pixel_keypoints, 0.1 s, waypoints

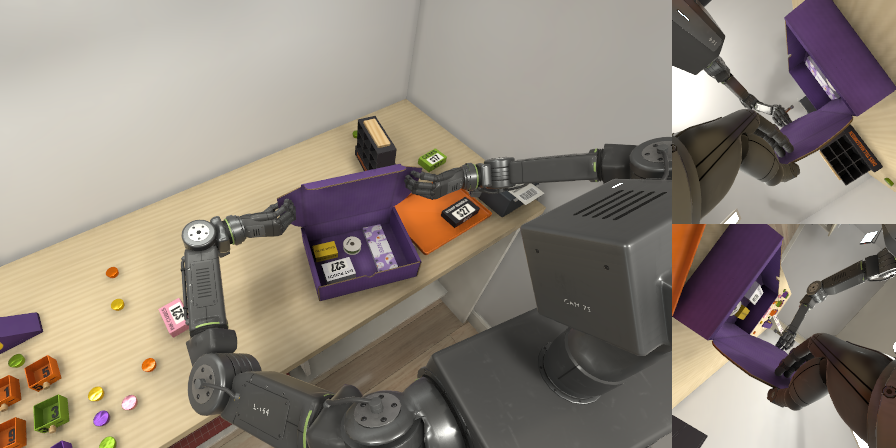R 188 -108 946, -81 -34 47, -56 65 -50, 21, tips 13 21 105, 17 51 106, 4 58 105, -11 58 102, -23 52 92. L -120 -36 897, 41 -63 66, -91 -32 26, 16, tips 12 -22 105, 18 -49 105, 3 -52 105, -10 -52 102, -23 -52 91. Base. Camera 865, -2 -62 -79

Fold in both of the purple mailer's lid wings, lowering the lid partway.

R622459495577433489573441500t502523492i500491495m500493498r500497499l500498500 L423528497446475496457480498t501498500i500502500m500503500r500499500l500503500 B500500500
